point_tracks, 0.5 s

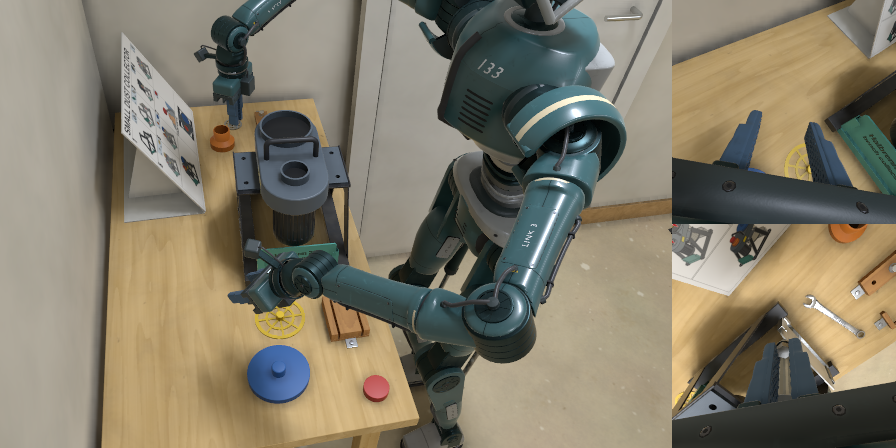R -231 -246 1418, -6 69 72, 30 -67 68, 12. L -167 116 1126, -65 18 74, 53 -58 61, 45. Base. Camera 1084, 6 -69 -72
0: (231.6, 70.7, 1.332)
1: (231.9, 120.0, 1.407)
2: (237.6, 112.3, 1.428)
10: (282.3, 279.3, 1.038)
11: (254.5, 275.2, 1.146)
12: (232.5, 298.1, 1.106)
base: (0.000, 0.000, 0.000)

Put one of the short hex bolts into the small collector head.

0: (230.5, 83.1, 1.236)
1: (232.0, 133.8, 1.315)
2: (236.0, 128.4, 1.329)
10: (282.4, 279.2, 1.038)
11: (254.6, 275.1, 1.146)
12: (232.5, 298.0, 1.106)
